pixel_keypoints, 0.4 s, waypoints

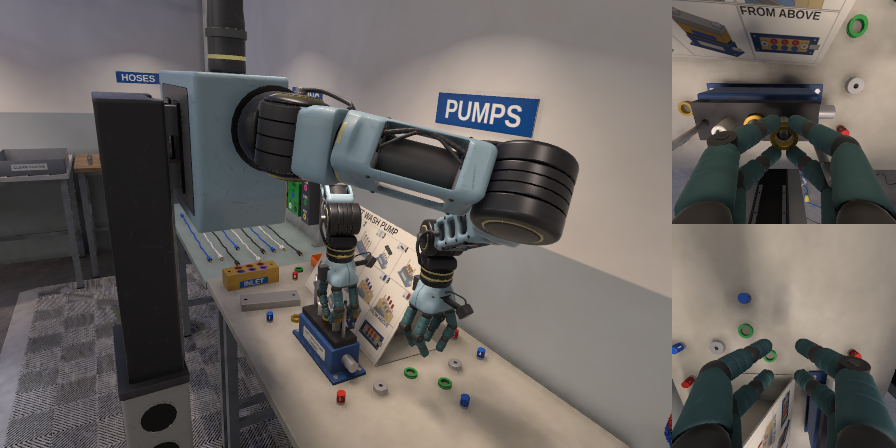R 178 233 811, -6 94 32, -87 11 -48, 22, tips 19 -19 131, 19 19 131, -19 19 131, -19 -19 131. L 2 197 913, -5 94 33, 49 31 -82, 6, tips 19 12 130, 19 -11 131, -19 -10 131, -19 10 131. Base. Camera 1410, 5 -94 -32

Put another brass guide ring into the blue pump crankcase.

R597593500598670502579678498t500500500i500500500m500499500r500500500 L502568507502644510497638504t500499500i500501500m500501500r500499499 B500500500
